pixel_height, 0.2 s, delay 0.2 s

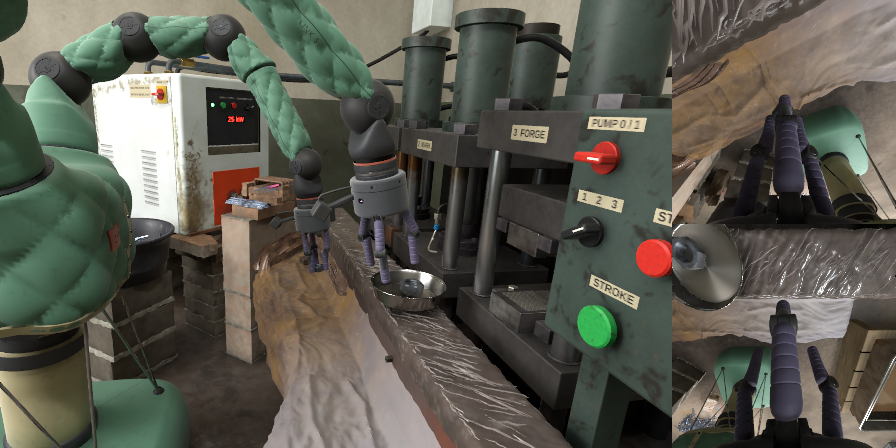R 95 229 626, 21 98 5, 68 -11 -73, 70. L -29 359 962, 14 99 -2, 26 -6 -96, 25. Camera 529, 1 26 97, 100 -4 0

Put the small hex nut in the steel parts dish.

R382268308500500501500 L347258220497499492489
